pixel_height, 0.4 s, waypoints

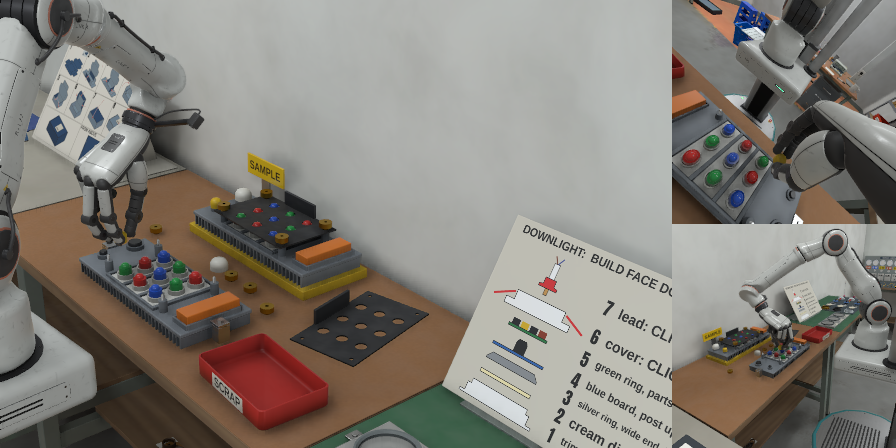R -389 789 1699, 1 100 -2, -62 -1 -78, 14, tips 22 46 176, 33 80 178, 8 84 178, -14 61 80, -31 60 72. Base. Camera 909, 1 41 91, 100 -1 0

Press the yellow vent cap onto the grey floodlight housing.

R103230089502489501486t500510497i499495498m500495498r500500500l501500500 B500500500
